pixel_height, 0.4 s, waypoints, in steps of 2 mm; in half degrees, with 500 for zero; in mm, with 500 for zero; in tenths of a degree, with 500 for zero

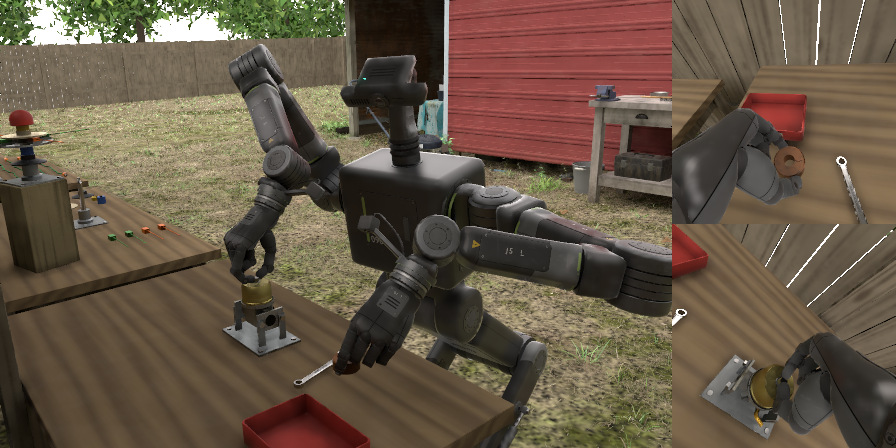R -166 408 1039, 0 100 0, -73 0 -68, 0, tips 17 36 106, 18 56 109, 7 45 63, -10 43 56, -22 42 51. L 0 448 811, -43 88 20, 41 0 91, 24, tips 15 -18 124, 15 -69 125, 7 -45 63, -10 -43 56, -22 -42 51. Base. Camera 1378, -1 28 96, 100 4 0

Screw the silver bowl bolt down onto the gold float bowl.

R256281484500603500501t502514492i504484490m500499500r500500500l501499501 L347359465500500500485t500487498i501511497m500500500r500500500l500500500 B500500500
